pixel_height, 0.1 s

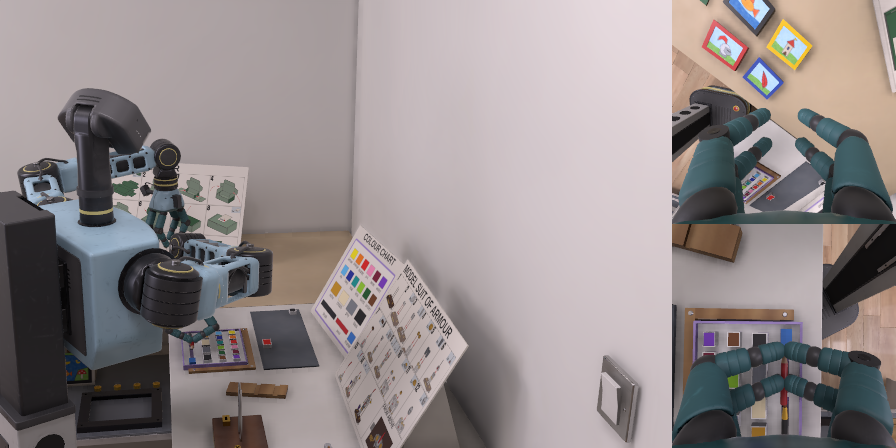R -295 895 1854, 9 91 -40, -98 0 -21, 0, tips 19 -6 109, 19 7 109, -19 7 108, -19 -7 109. L -408 766 2208, 0 100 0, 63 0 78, 27, tips 19 22 131, 19 -22 131, -19 -21 131, -19 21 131. Base. Camera 931, 1 31 95, 100 -2 0

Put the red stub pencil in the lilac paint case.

R192348031500502500500t500501499i500499499m500499499r500502498 L167238165500500500501t500500500i500501500m500500499r500500500 B500500500
